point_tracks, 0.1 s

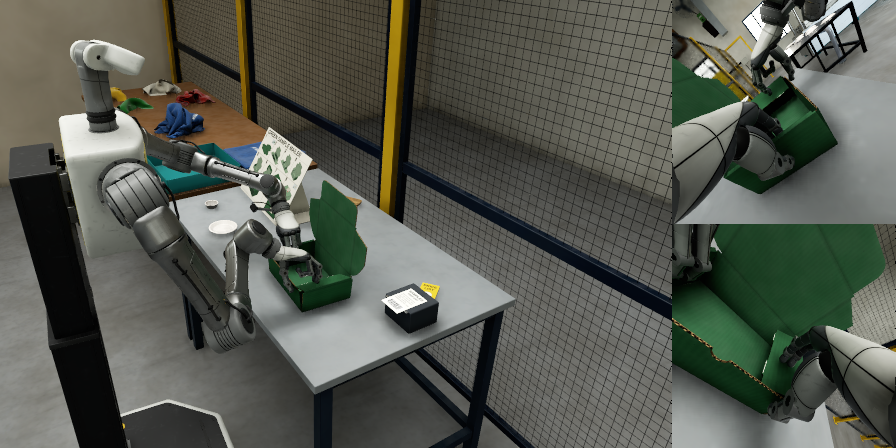R -102 182 1725, 24 92 31, 90 -33 27, 65, tips 12 10 134, 25 91 135, 7 93 135, -11 43 71. L -161 104 1937, 11 94 31, -45 -23 86, 7, tips 17 -42 134, 25 -65 134, 7 -64 136, -12 -49 62. Base. Camera 1063, 2 -88 -48
0: (291.4, 246.7, 1.688)
1: (289.0, 287.1, 1.713)
2: (314.5, 277.2, 1.737)
3: (0.012, 0.010, 0.134)
4: (0.025, 0.091, 0.135)
5: (0.007, 0.093, 0.135)
6: (-0.011, 0.043, 0.071)
10: (283.5, 220.1, 1.900)
11: (286.9, 252.0, 1.949)
12: (289.9, 254.1, 1.926)
13: (0.017, -0.042, 0.134)
14: (0.025, -0.065, 0.134)
15: (0.007, -0.064, 0.136)
16: (-0.012, -0.049, 0.062)
base: (0.000, 0.000, 0.000)

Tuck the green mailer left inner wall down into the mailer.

0: (293.0, 248.5, 1.691)
1: (289.5, 288.9, 1.715)
2: (315.4, 279.4, 1.739)
5: (0.008, 0.094, 0.137)
10: (284.1, 223.3, 1.909)
11: (287.0, 255.4, 1.953)
12: (289.3, 257.0, 1.936)
13: (0.018, -0.052, 0.131)
14: (0.025, -0.064, 0.134)
15: (0.007, -0.057, 0.133)
16: (-0.011, -0.044, 0.069)
